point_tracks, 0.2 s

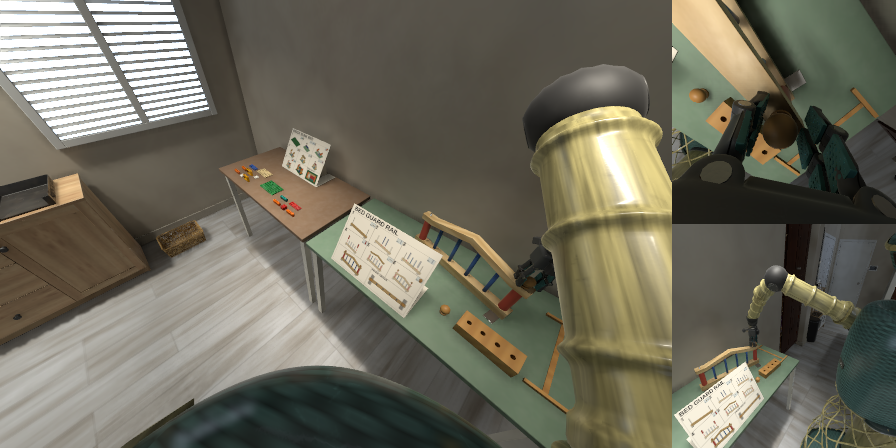R 661 193 767, 0 73 68, 94 23 -25, 47. Base. Camera 883, 0 -73 -68
0: (550.9, 257.4, 0.685)
1: (516.9, 276.6, 0.775)
2: (539.4, 282.3, 0.758)
base: (0.000, 0.000, 0.000)

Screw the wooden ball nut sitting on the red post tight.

0: (551.2, 257.3, 0.685)
1: (519.5, 280.7, 0.763)
2: (536.8, 278.0, 0.770)
